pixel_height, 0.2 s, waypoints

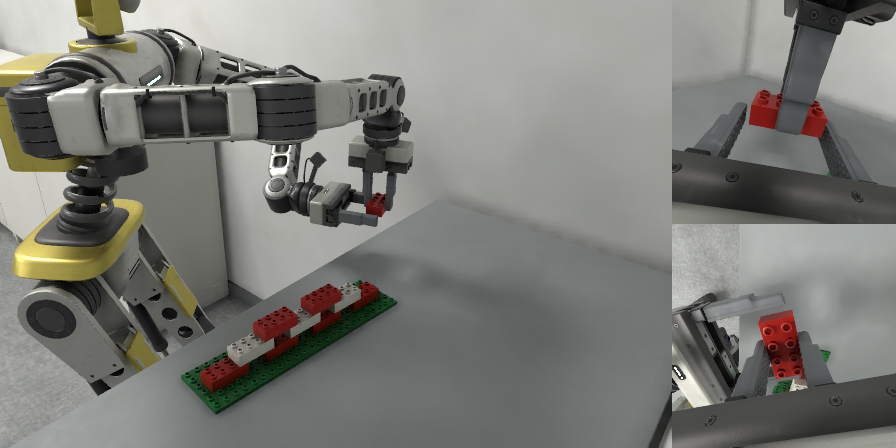R 87 425 923, 0 100 0, 94 0 -34, 31. L 86 445 924, 94 0 -34, -34 0 -94, 76. Base. Camera 570, 1 46 89, 100 -1 0

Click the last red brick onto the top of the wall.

R374194168500504500470 L377210125 B500500500
